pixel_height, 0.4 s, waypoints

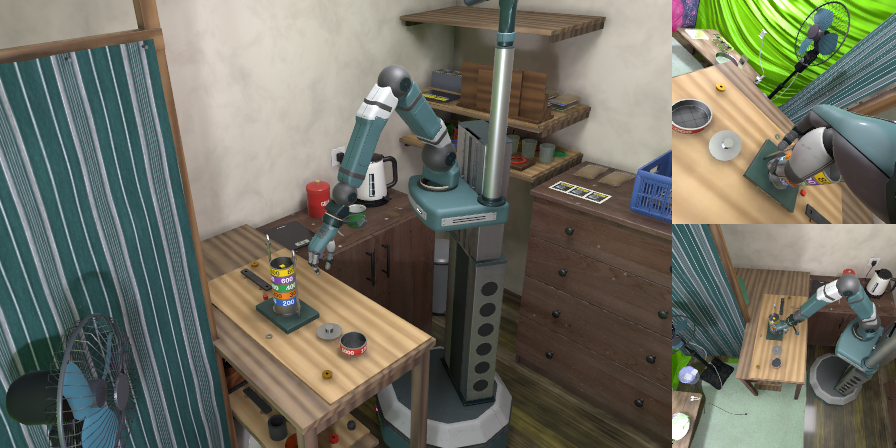R -85 910 1454, 0 100 5, -76 3 -65, 9, tips 16 29 124, 15 65 126, 7 43 74. Base. Camera 1116, -2 46 89, 100 5 0

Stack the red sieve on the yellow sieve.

R348315117495476499501t500500500i500500500m500500500 B500500500
